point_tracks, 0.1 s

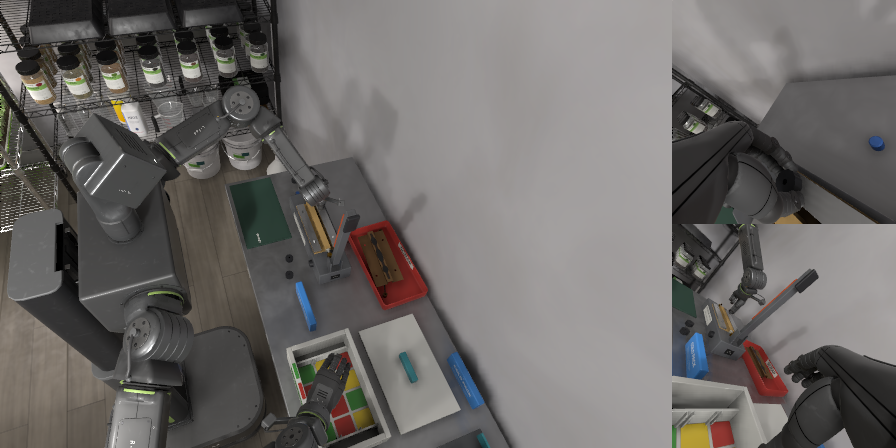R -22 343 912, 11 20 97, 37 -92 15, 81, tips 13 -11 103, 18 89 104, 3 89 105, -11 90 102, -24 88 86. L -47 -63 1337, -7 59 80, -12 79 -60, 16, tips 13 -24 104, 20 -52 105, 6 -54 105, -9 -36 47, -18 -35 43. Base. Camera 1978, 7 -59 -80
0: (316.8, 387.7, 0.796)
1: (316.5, 399.8, 0.905)
2: (333.4, 355.7, 0.920)
3: (0.013, -0.011, 0.103)
4: (0.018, 0.089, 0.104)
5: (0.003, 0.089, 0.105)
6: (-0.011, 0.090, 0.102)
7: (-0.024, 0.088, 0.086)
10: (322.1, 178.5, 1.241)
11: (319.7, 207.9, 1.326)
12: (321.3, 199.4, 1.348)
13: (0.013, -0.024, 0.104)
14: (0.020, -0.052, 0.105)
15: (0.006, -0.054, 0.105)
16: (-0.009, -0.036, 0.047)
17: (-0.018, -0.035, 0.043)
base: (0.000, 0.000, 0.000)

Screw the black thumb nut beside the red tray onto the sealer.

0: (316.7, 387.6, 0.796)
1: (316.4, 399.7, 0.905)
2: (333.3, 355.6, 0.920)
3: (0.013, -0.010, 0.104)
7: (-0.023, 0.088, 0.086)
10: (322.2, 179.2, 1.243)
11: (320.1, 206.7, 1.333)
12: (321.0, 201.7, 1.346)
13: (0.014, -0.040, 0.099)
14: (0.019, -0.045, 0.103)
15: (0.005, -0.046, 0.102)
16: (-0.009, -0.035, 0.047)
